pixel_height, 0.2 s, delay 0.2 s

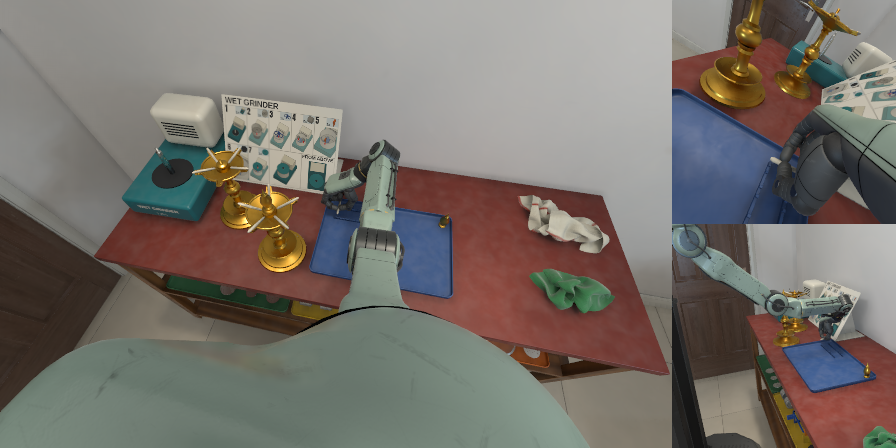R 7 802 586, -2 99 -12, -98 1 22, 0, tips 22 45 128, 26 64 131, 8 53 79, -13 50 70. Base. Head 28 57. Camera 844, 0 84 55, 100 0 0

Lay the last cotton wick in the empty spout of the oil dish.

R331201083499499500500t500503498i501496498m500500499r500501499 B500500500
